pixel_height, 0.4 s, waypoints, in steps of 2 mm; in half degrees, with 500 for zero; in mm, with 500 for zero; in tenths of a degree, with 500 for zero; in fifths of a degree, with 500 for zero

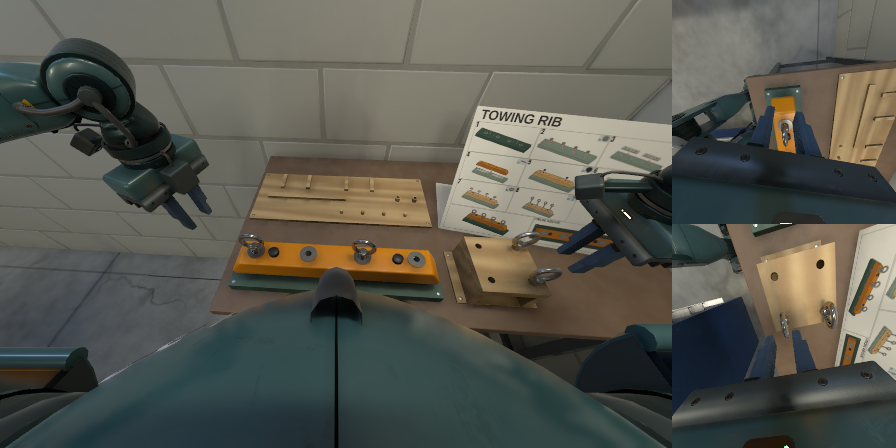R 390 322 182, -1 100 0, 7 0 100, 24. L -245 299 254, 0 100 0, 39 0 92, 27. Base. Head 0 52. Camera 1337, 0 79 62, 100 0 0

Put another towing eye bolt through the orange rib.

R545274474500500499500 L195214519 B500500500 E501500
